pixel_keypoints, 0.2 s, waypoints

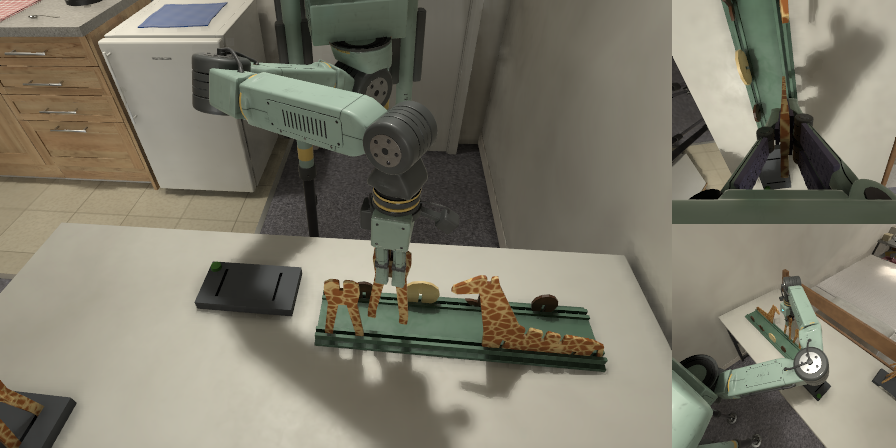R 88 77 663, 5 73 68, -27 66 -70, 5. Base. Camera 704, -5 -72 -69

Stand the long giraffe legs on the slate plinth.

R536458522536538514531551521
